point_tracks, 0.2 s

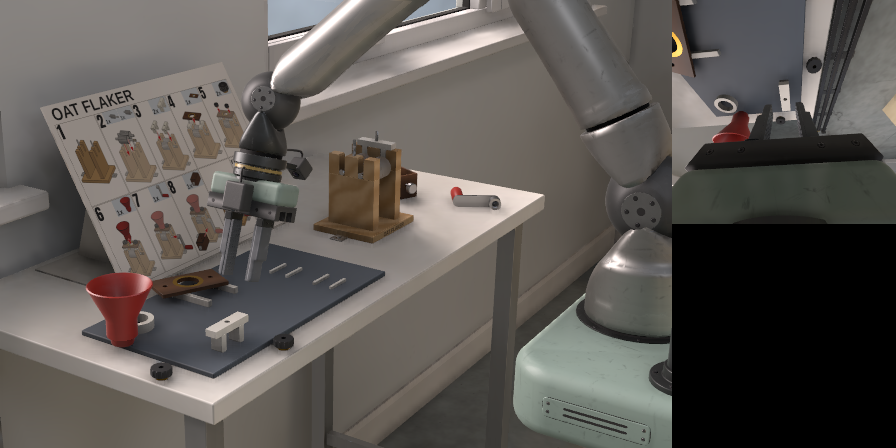R -126 59 1468, -19 98 5, 84 19 -51, 33. Camera 647, 1 -94 -33
0: (255.7, 178.2, 1.462)
1: (223.3, 264.0, 1.482)
2: (255.2, 272.3, 1.455)

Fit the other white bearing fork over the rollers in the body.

0: (251.6, 192.7, 1.458)
1: (218.1, 278.4, 1.477)
2: (250.0, 287.1, 1.450)
